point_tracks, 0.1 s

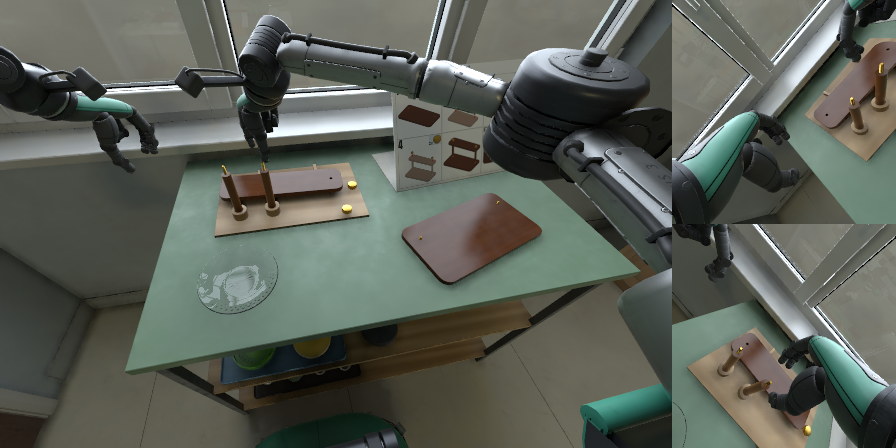R -157 -156 538, -2 66 75, -48 -66 57, 46, tips 15 16 125, 24 77 125, 6 78 125, -10 41 66, -22 40 60. L -378 -130 503, -2 66 76, -11 75 -65, 46, tips 15 -16 124, 24 -77 125, 6 -77 125, -10 -40 66, -22 -39 59. Base. Head -11 41. Camera 492, 2 -66 -75
0: (244.9, 85.3, 0.448)
1: (264.0, 155.4, 0.519)
2: (253.7, 139.2, 0.557)
3: (0.015, 0.016, 0.125)
4: (0.024, 0.077, 0.125)
5: (0.006, 0.078, 0.125)
6: (-0.010, 0.041, 0.066)
7: (-0.022, 0.040, 0.060)
10: (96.3, 90.4, 0.412)
11: (127.0, 165.8, 0.481)
12: (147.7, 145.8, 0.524)
13: (0.015, -0.016, 0.124)
14: (0.024, -0.077, 0.125)
15: (0.006, -0.077, 0.125)
16: (-0.010, -0.040, 0.066)
17: (-0.022, -0.039, 0.059)
base: (0.000, 0.000, 0.000)
head: (-0.200, 0.720)

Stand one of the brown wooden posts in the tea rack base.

0: (241.3, 85.8, 0.448)
1: (261.3, 155.8, 0.519)
2: (251.2, 139.6, 0.557)
4: (0.024, 0.077, 0.126)
5: (0.006, 0.077, 0.125)
7: (-0.021, 0.040, 0.060)
10: (93.1, 91.7, 0.413)
11: (124.6, 166.8, 0.482)
12: (145.4, 146.7, 0.525)
17: (-0.021, -0.040, 0.059)
base: (0.000, -0.003, 0.004)
